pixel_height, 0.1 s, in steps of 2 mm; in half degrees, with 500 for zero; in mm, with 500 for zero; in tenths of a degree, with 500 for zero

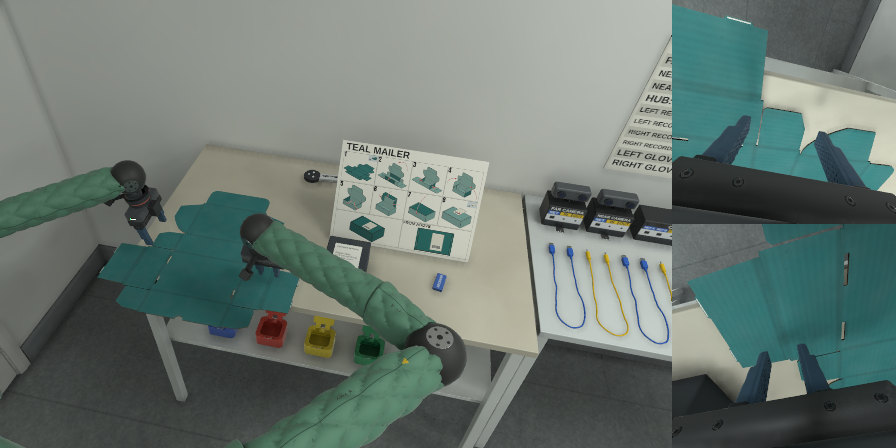R -135 1045 905, 5 97 25, -98 0 20, 34. L -480 1044 1050, 12 99 8, 19 -10 98, 80. Base. Camera 1891, 3 69 72, 100 -5 0

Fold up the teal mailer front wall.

R250283422511500498500 L167236423492500489500 B500500500
